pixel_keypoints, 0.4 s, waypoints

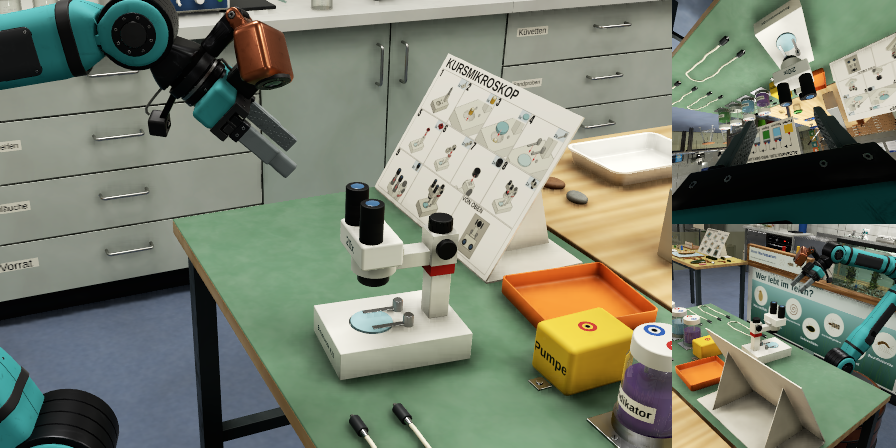R -63 -88 1059, 72 61 32, -4 -43 90, 80. Camera 685, 1 -90 -43

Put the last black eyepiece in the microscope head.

done
